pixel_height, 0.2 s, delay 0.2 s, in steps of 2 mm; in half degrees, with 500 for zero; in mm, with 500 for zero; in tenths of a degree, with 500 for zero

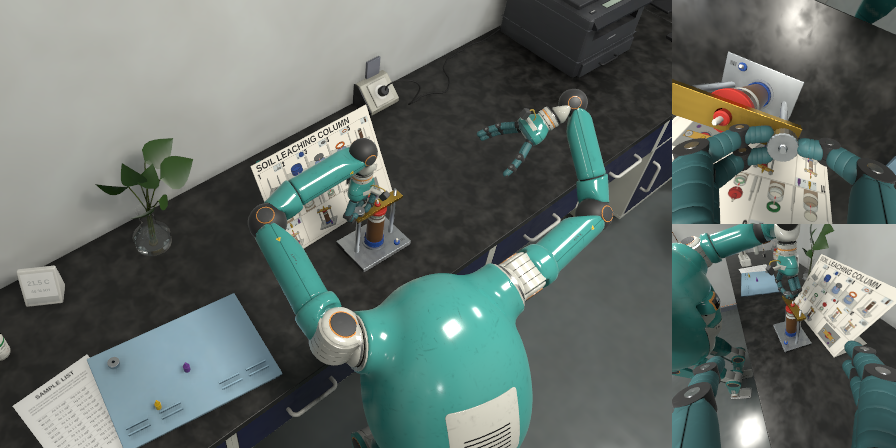R 458 1322 1393, -80 55 -25, -32 -4 95, 126, tips 0 -75 146, 12 74 147, -12 74 147. L 95 1465 1292, 0 100 1, -57 1 -82, 20, tips 0 20 128, 12 -18 130, -12 -17 130. Base. Camera 2467, 2 76 65, 100 -2 0

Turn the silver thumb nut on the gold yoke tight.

R495152573 L359214501500468500506t500504500i500497500m500496500 B500500500
